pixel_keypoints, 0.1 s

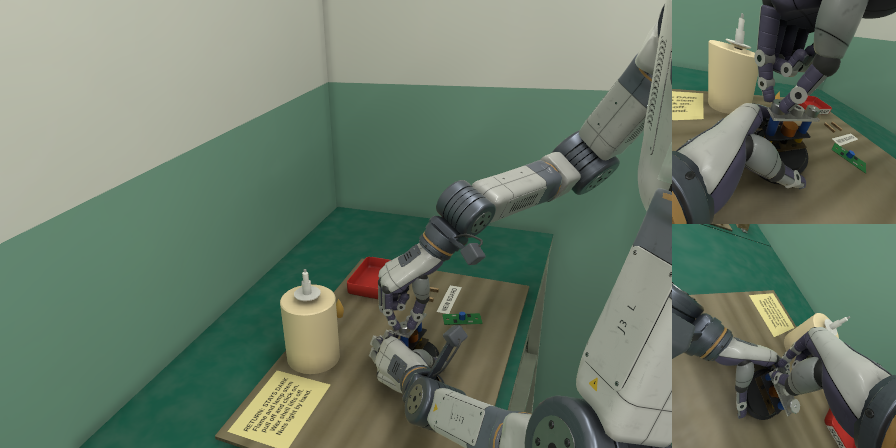R 115 167 976, 6 90 43, -99 9 -7, 2, tips 18 35 124, 16 59 126, 7 43 74, -10 40 67, -21 39 59. L 143 229 1040, 41 9 91, 83 37 -42, 88, tips 15 7 124, 21 -93 126, 4 -99 125, -13 -102 121, -28 -93 108. Base. Camera 696, -6 -90 -43

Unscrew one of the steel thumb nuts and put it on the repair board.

R566554506569642508562648502t494501500i500498500m500500500r500500500l500500500 L556697500600703503555669497t499495501i500501500m499502500r500502500l500500500 B500500500
